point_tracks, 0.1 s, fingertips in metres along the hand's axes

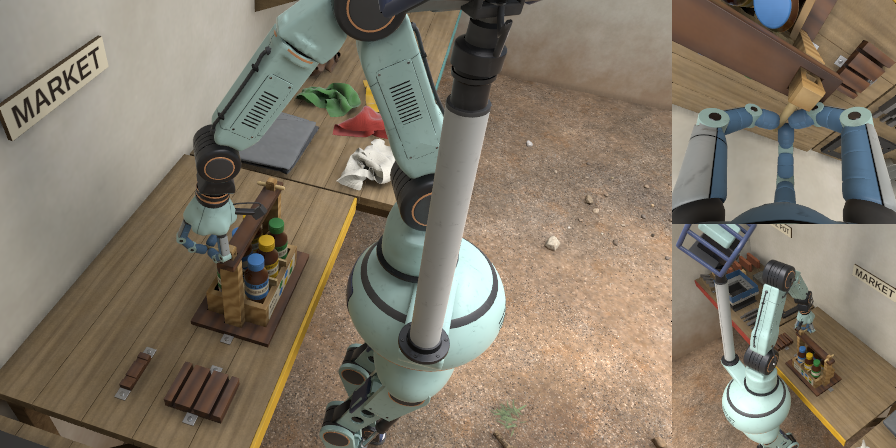R -255 53 1089, -23 68 70, -32 63 -71, 8, tips 0 -14 131, 13 6 130, -5 6 133. Base. Camera 1041, 8 -72 -69
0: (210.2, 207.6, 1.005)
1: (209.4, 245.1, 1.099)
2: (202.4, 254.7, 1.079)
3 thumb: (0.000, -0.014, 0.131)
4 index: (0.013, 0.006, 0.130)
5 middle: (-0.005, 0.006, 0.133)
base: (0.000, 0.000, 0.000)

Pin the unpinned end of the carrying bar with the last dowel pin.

0: (212.6, 208.3, 1.004)
1: (210.6, 247.2, 1.095)
2: (205.7, 253.9, 1.081)
3 thumb: (0.000, -0.007, 0.126)
4 index: (0.013, 0.003, 0.128)
5 middle: (-0.006, -0.001, 0.131)
